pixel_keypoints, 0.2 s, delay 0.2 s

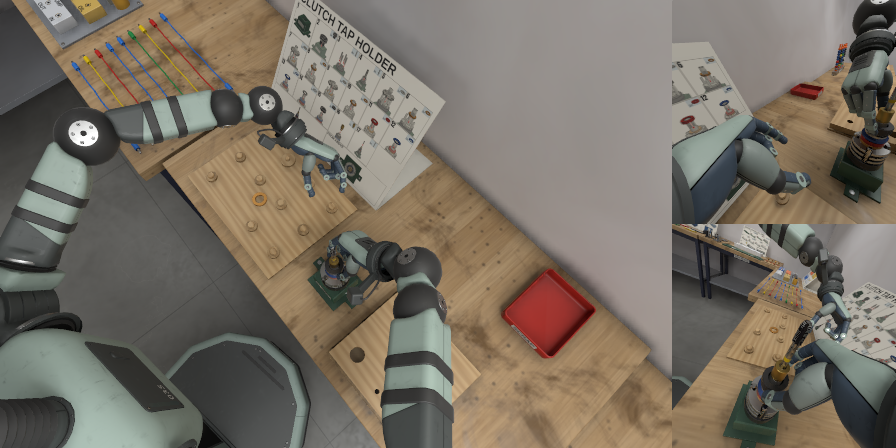R 1 76 735, -40 50 77, -38 -85 36, 20, tips 13 17 105, 14 63 106, 5 38 53, -9 36 47. L -19 -70 797, 11 91 39, -99 13 -3, 32, tips 13 -9 105, 13 -70 105, 5 -37 62, -9 -34 56. Base. Camera 847, -3 -38 -93

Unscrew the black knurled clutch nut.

R527560465492576496505546495t500496500i499502500m500499504r500499504 L482360498476451498504445499t500500500i499500500m500500500r500500500 B500500500
